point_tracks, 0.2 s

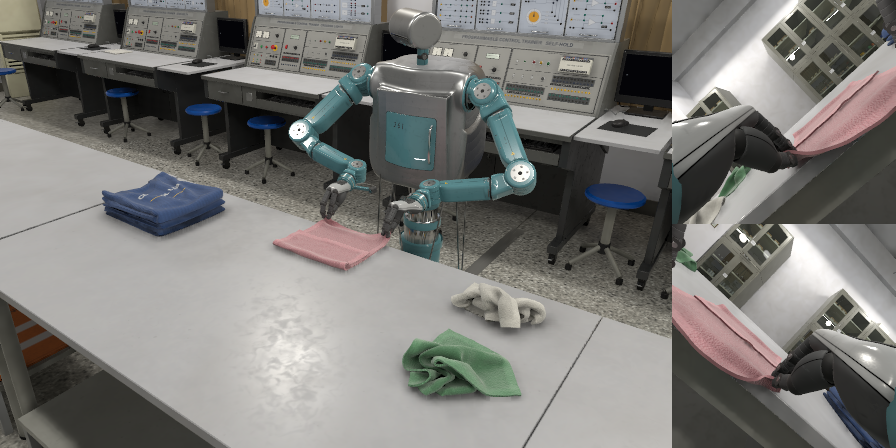R -25 -28 1880, -34 93 -14, -43 -29 -86, 0, tips 15 43 125, 21 51 126, 3 52 126. L 155 27 1751, -45 88 -13, 51 37 78, 0, tips 15 -39 125, 22 -50 126, 5 -48 126. Base. Camera 1598, 0 -91 -42
0: (339.7, 180.9, 1.897)
1: (328.7, 215.3, 1.888)
2: (326.0, 213.5, 1.871)
3: (0.015, 0.043, 0.125)
4: (0.021, 0.051, 0.126)
5: (0.003, 0.052, 0.126)
10: (402.5, 197.4, 1.767)
11: (387.0, 232.9, 1.759)
12: (384.2, 230.5, 1.744)
13: (0.015, -0.039, 0.125)
14: (0.022, -0.050, 0.126)
15: (0.005, -0.048, 0.126)
base: (0.000, 0.000, 0.000)

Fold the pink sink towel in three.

0: (338.2, 176.0, 1.882)
1: (327.9, 211.0, 1.878)
2: (325.1, 209.4, 1.861)
3: (0.020, 0.078, 0.106)
4: (0.018, 0.026, 0.113)
5: (0.005, 0.039, 0.119)
10: (400.8, 191.7, 1.750)
11: (386.5, 228.3, 1.748)
12: (383.4, 226.3, 1.732)
13: (0.019, -0.077, 0.106)
14: (0.019, -0.025, 0.113)
15: (0.005, -0.037, 0.119)
